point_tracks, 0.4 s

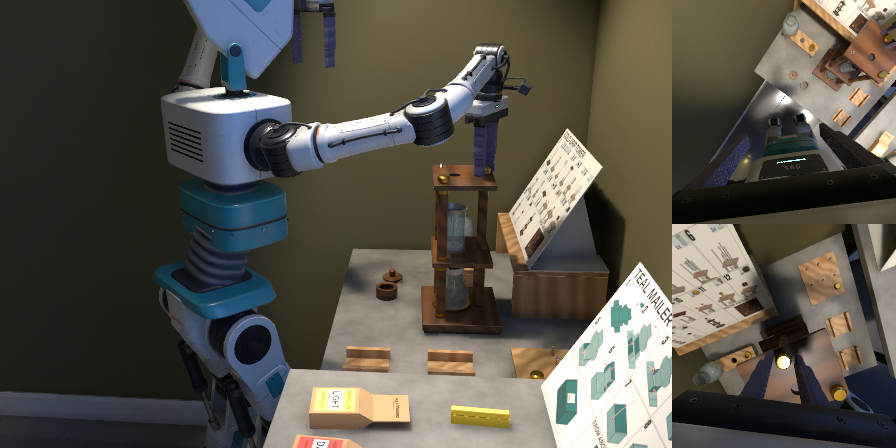R 351 -130 1636, 3 94 34, -61 29 -74, 39. L -58 -412 1736, 3 94 34, 61 25 -75, 128. Base. Camera 1555, -3 -94 -34
0: (485.7, 117.9, 1.594)
1: (488.8, 165.3, 1.657)
2: (477.5, 170.9, 1.614)
10: (310.0, 9.5, 1.695)
11: (329.8, 61.6, 1.680)
12: (295.6, 57.3, 1.792)
base: (0.000, 0.000, 0.000)

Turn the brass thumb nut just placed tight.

0: (485.7, 118.2, 1.594)
1: (485.9, 166.5, 1.650)
2: (480.4, 170.2, 1.622)
10: (310.0, 9.6, 1.695)
11: (329.8, 61.7, 1.680)
12: (295.6, 57.3, 1.792)
